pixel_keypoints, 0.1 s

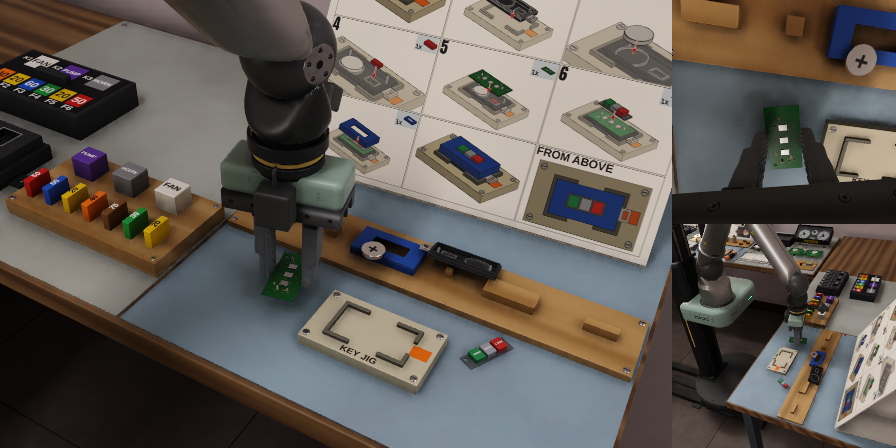R -46 41 724, -4 80 60, 96 20 -20, 31. Camera 510, 3 -79 -61

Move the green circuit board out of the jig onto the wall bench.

R450427513428572512473588514
